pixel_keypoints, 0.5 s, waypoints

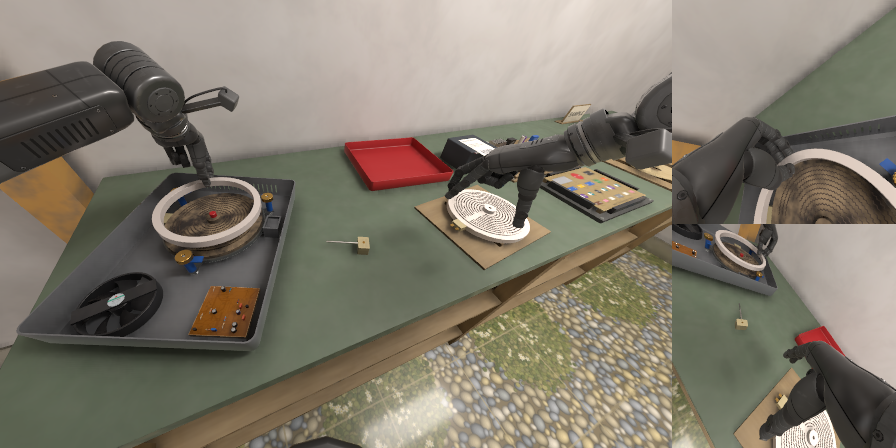R 269 -33 408, -6 71 70, -75 -50 43, 96, tips 15 -12 123, 24 106 124, 7 106 125, -10 41 66, -22 39 60. L -290 -102 499, -3 76 65, 41 60 -69, 6, tips 15 -36 124, 23 -58 125, 5 -57 125, -10 -40 61, -21 -40 56. Base. Head -12 28. Camera 386, 6 -71 -70

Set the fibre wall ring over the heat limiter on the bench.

R689377501t500500500i499500500m500500500r500500499l500500500 L342321451366417462366410454t502480493i498510496m500510495r500499497l500500497 B500500500
